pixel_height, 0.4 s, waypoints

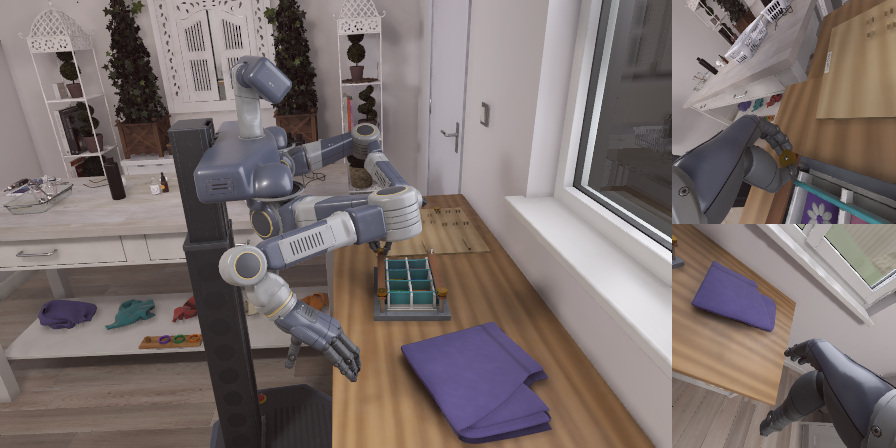R -56 553 649, 0 100 0, 99 0 -14, 96, tips 15 -12 123, 21 106 124, 4 106 125, -13 107 122, -28 104 102. L 108 662 1309, -3 100 3, 64 4 -77, 19, tips 16 -29 124, 24 -63 125, 6 -63 125, -10 -41 57, -21 -41 52. Base. Camera 755, -2 40 92, 100 5 0

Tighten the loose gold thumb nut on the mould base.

R321363202 L379248093501489500487t500498499i500501499m500500500r500499500l500500500 B500500500
